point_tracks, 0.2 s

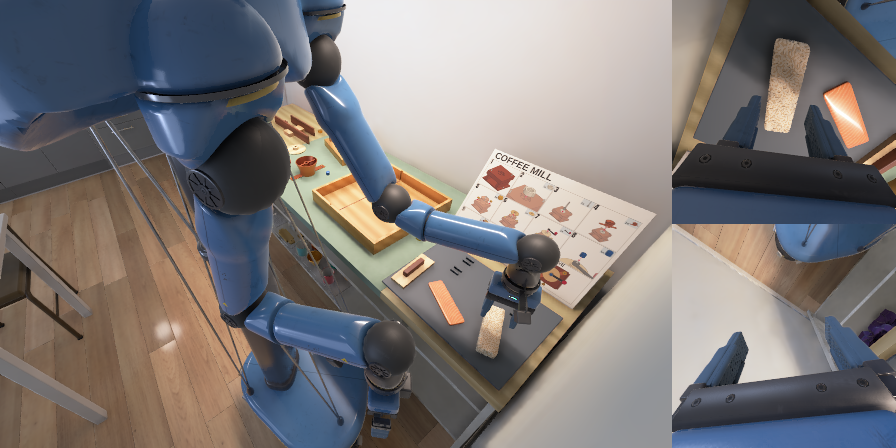R 87 346 587, 4 74 67, 15 -66 73, 94. L 395 223 729, 4 74 67, -86 -31 40, 54. Base. Camera 753, -4 -74 -67
0: (383.4, 375.2, 0.507)
1: (378.1, 434.5, 0.545)
2: (380.6, 370.3, 0.628)
10: (515.4, 284.7, 0.649)
11: (481.6, 308.2, 0.744)
12: (514.5, 321.4, 0.714)
base: (0.000, 0.000, 0.000)

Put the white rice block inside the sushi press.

0: (383.5, 375.2, 0.507)
1: (378.3, 434.6, 0.545)
2: (380.7, 370.3, 0.628)
10: (514.9, 287.2, 0.654)
11: (481.3, 310.2, 0.749)
12: (514.0, 323.4, 0.719)
